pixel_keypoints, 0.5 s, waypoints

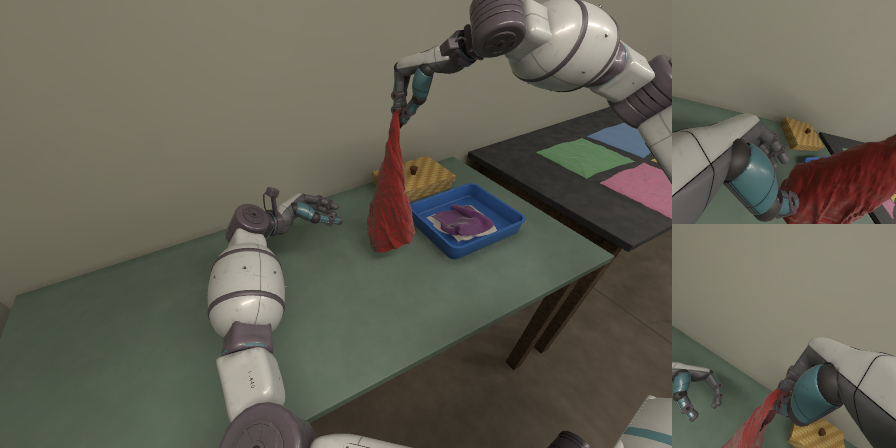R 153 -253 741, -16 70 69, -54 -65 53, 0, tips 22 50 153, 31 65 156, 6 57 153. L -7 -28 886, 94 18 28, 16 49 -86, 45, tips 21 -25 154, 30 -90 154, 6 -91 154. Base. Camera 773, -5 -76 -65

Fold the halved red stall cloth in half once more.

R582255499567339499562333499t503525489i498479491m500494497 L454471498498491503495477495t500500500i500501500m500501500 B500500500
